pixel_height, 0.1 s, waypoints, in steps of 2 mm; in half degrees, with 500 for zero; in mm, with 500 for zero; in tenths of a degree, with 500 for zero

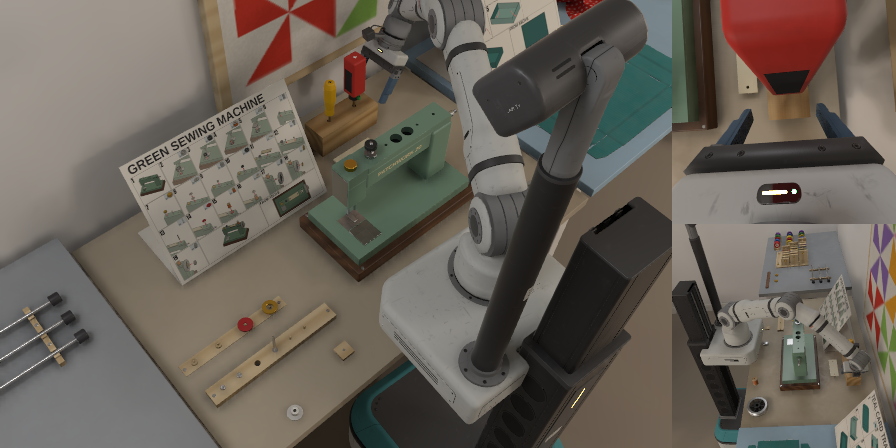R 91 1193 1355, -36 87 -33, -66 1 75, 92. Base. Camera 2079, 0 79 61, 100 0 0

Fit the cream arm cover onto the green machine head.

R366095430 B500500500
